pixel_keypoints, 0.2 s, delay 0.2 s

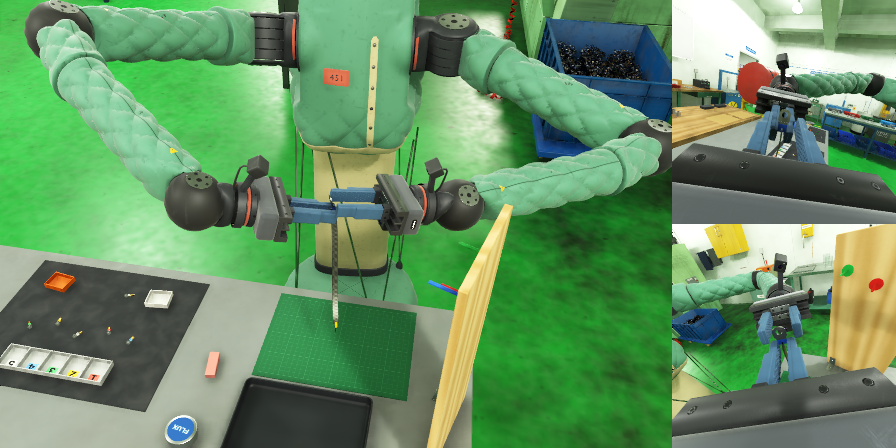R -13 -18 911, 94 7 34, 23 60 -76, 11. L 7 -34 905, -95 -1 -30, -23 -60 76, 32. Camera 925, 0 -77 -64

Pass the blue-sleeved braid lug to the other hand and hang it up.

R418472500489476495492487504 L587467514516451515524478515
